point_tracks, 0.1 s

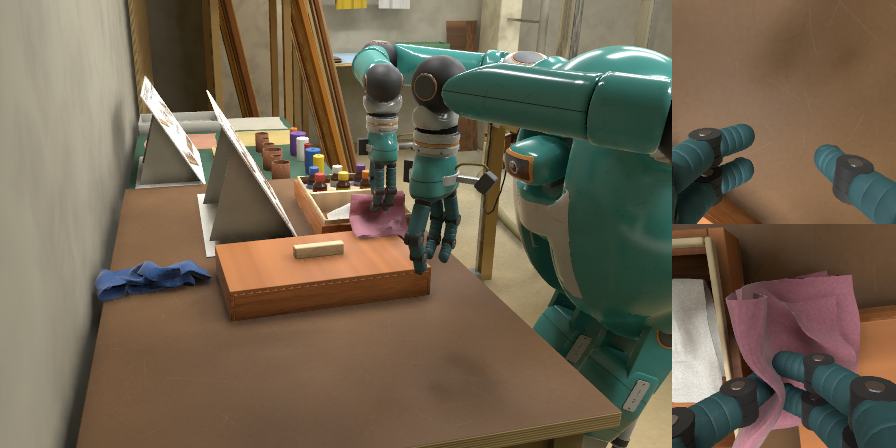R 86 -40 1271, 0 94 35, 22 35 -91, 0, tips 0 -12 144, 12 1 145, -12 0 147. L 129 44 897, -1 94 34, -53 29 -80, 36, tips 0 27 145, 12 -26 147, -12 -26 146. Base. Camera 502, 0 -94 -34
0: (380.5, 142.9, 1.229)
1: (377.2, 201.2, 1.281)
2: (380.1, 204.4, 1.262)
3: (0.000, -0.012, 0.144)
4: (0.012, 0.001, 0.145)
5: (-0.012, 0.000, 0.147)
10: (433.3, 171.0, 0.856)
11: (419.4, 261.6, 0.874)
12: (436.2, 248.4, 0.919)
13: (0.000, 0.027, 0.145)
14: (0.012, -0.026, 0.147)
15: (-0.012, -0.026, 0.146)
base: (0.000, 0.000, 0.000)

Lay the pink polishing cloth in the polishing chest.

0: (375.7, 141.7, 1.256)
1: (372.8, 198.9, 1.308)
2: (375.6, 202.0, 1.290)
3: (0.000, 0.011, 0.132)
4: (0.012, -0.016, 0.135)
5: (-0.012, -0.020, 0.135)
10: (433.3, 171.0, 0.856)
11: (419.3, 261.6, 0.874)
12: (436.1, 248.4, 0.919)
14: (0.012, -0.027, 0.147)
15: (-0.012, -0.027, 0.146)
